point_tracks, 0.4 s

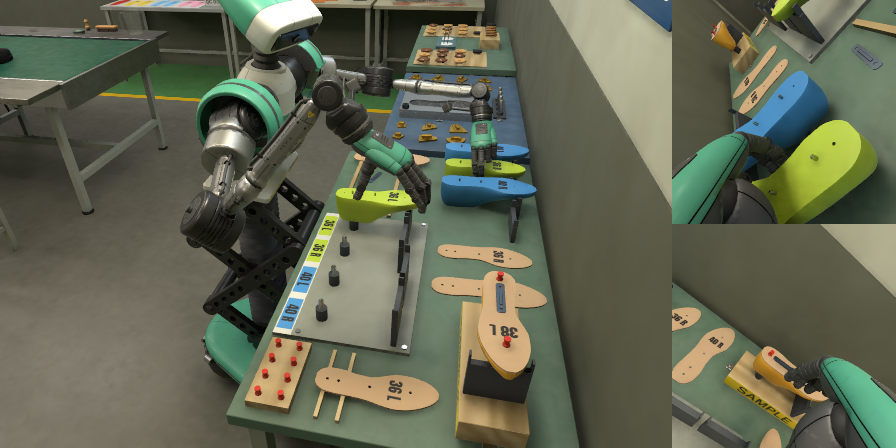R 98 -48 903, 3 83 56, 97 11 -20, 96, tips 15 -12 123, 21 106 124, 4 106 125, -13 107 122, -28 104 102. L 439 -175 1540, 19 83 52, 22 -55 80, 71, tips 15 -4 124, 24 -89 125, 6 -89 126, -10 -40 66, -21 -39 60. Base. Camera 802, -3 -83 -56
0: (391.5, 134.7, 0.836)
1: (357.4, 193.3, 0.915)
2: (421.4, 199.4, 0.891)
3: (0.015, -0.012, 0.123)
4: (0.021, 0.106, 0.124)
5: (0.004, 0.106, 0.125)
6: (-0.013, 0.107, 0.122)
7: (-0.028, 0.104, 0.102)
10: (476.0, 129.8, 1.478)
11: (477.6, 159.4, 1.576)
12: (477.8, 173.0, 1.503)
13: (0.015, -0.004, 0.124)
14: (0.024, -0.089, 0.125)
15: (0.006, -0.089, 0.126)
16: (-0.010, -0.040, 0.066)
17: (-0.021, -0.039, 0.060)
base: (0.000, 0.000, 0.000)

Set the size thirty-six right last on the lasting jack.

0: (391.4, 134.7, 0.836)
1: (357.4, 193.3, 0.915)
2: (421.4, 199.4, 0.891)
10: (476.0, 130.2, 1.478)
11: (477.7, 160.5, 1.573)
12: (477.9, 172.6, 1.508)
13: (0.015, -0.009, 0.124)
14: (0.024, -0.084, 0.125)
15: (0.006, -0.084, 0.126)
base: (0.000, 0.000, 0.001)
